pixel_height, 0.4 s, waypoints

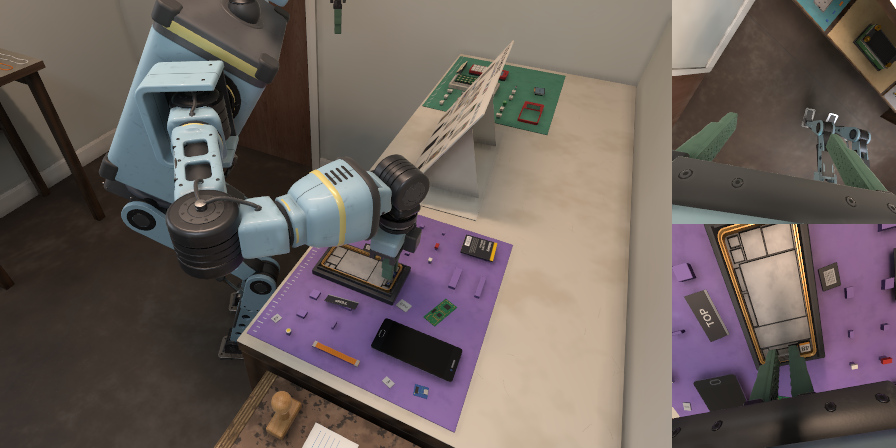R 104 643 571, 0 100 0, 45 0 89, 13. L 6 480 1451, 0 100 0, 1 0 -100, 110. Base. Camera 689, 0 68 74, 100 0 0

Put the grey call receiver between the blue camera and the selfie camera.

R389272033500500500497 L337022208 B500500500
